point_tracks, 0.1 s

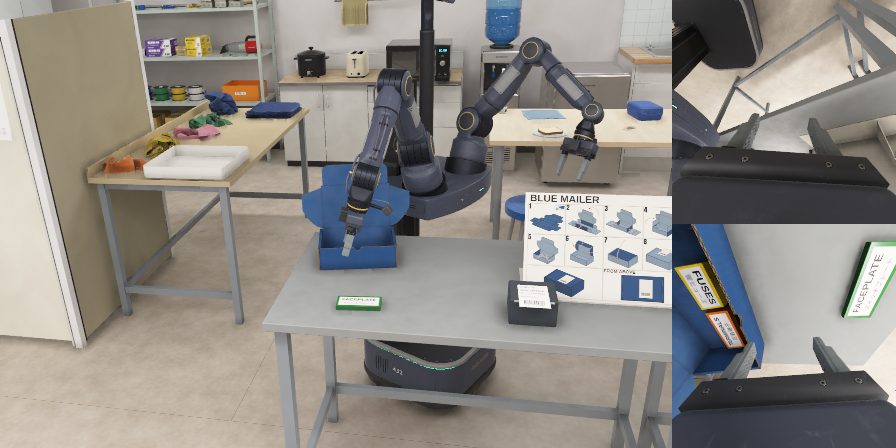R 32 63 1897, -24 88 40, -6 40 -91, 82. L 803 -171 2188, -35 94 5, 64 28 -72, 70. Base. Camera 912, -5 -92 -39
0: (355.8, 208.4, 1.849)
1: (346.6, 237.1, 1.944)
2: (345.0, 251.8, 1.851)
10: (580.9, 140.5, 2.181)
11: (580.0, 176.3, 2.156)
12: (556.6, 170.6, 2.220)
base: (0.000, 0.000, 0.000)

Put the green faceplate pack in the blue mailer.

0: (361.5, 218.2, 1.792)
1: (350.5, 247.0, 1.887)
2: (348.2, 262.5, 1.794)
10: (580.8, 140.5, 2.182)
11: (579.9, 176.3, 2.156)
12: (556.5, 170.5, 2.220)
